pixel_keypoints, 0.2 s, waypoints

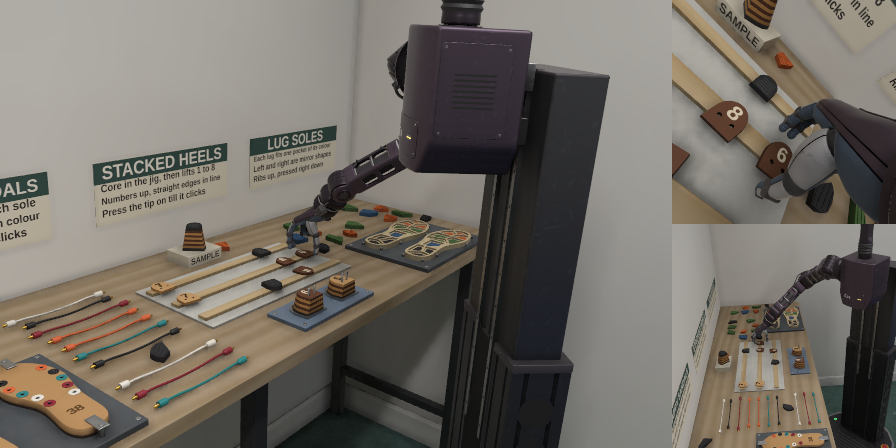R -83 60 1668, -5 95 29, -84 -20 51, 62, tips 13 2 105, 20 76 105, 5 77 105, -8 34 55, -18 32 50. Base. Camera 601, 5 -95 -30

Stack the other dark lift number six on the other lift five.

R469465509481536508453526510t500499500i500500500m500500500r500500500l500500500 B500500500
